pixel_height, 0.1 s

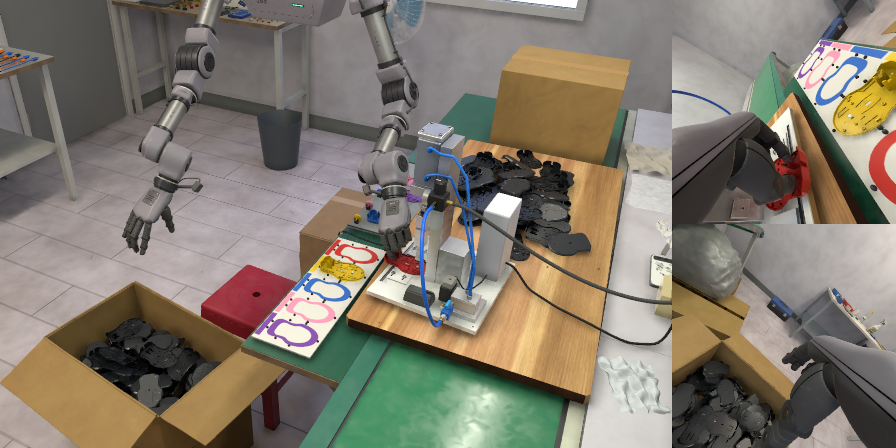R -462 913 1352, -9 99 5, -52 0 -86, 96, tips 15 -12 123, 26 105 124, 5 106 125, -16 106 122, -40 102 103. L 173 882 1262, 30 94 -18, 30 9 95, 4, tips 14 -32 124, 21 -57 125, 5 -44 71, -11 -40 63, -27 -38 57. Base. Camera 963, 1 53 85, 100 -2 0

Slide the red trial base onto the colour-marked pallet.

R155238051 L388248086498498500496t502489497i499510496m500500498r500500497l500500498 B500500500
